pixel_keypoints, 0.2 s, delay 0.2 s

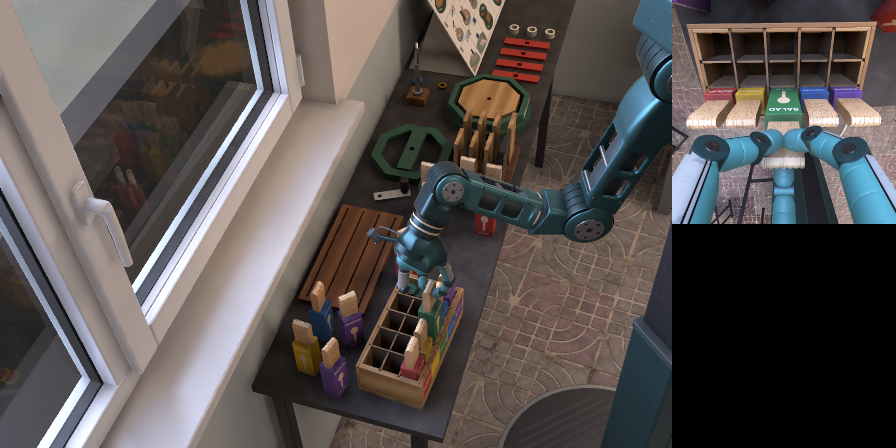R 169 122 1647, 14 68 72, 81 -50 31, 11, tips 0 -9 150, 8 4 151, -20 11 153. Base. Camera 1527, -9 -68 -73

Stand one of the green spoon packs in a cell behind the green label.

R583557522583620522591613520t499503499i487499494m521489488 B500500500
